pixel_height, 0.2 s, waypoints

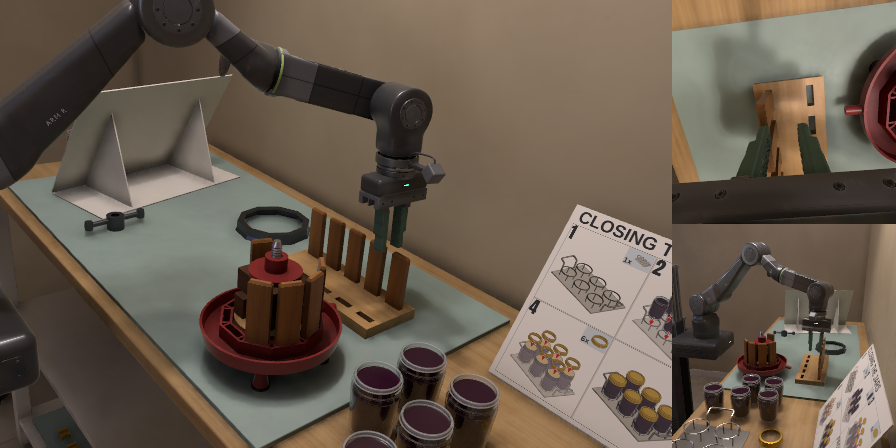R 134 446 952, 3 100 -6, -77 -1 -63, 28. Base. Camera 600, 4 40 91, 99 -10 0

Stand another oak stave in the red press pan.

R401253132507496505500 B500500500
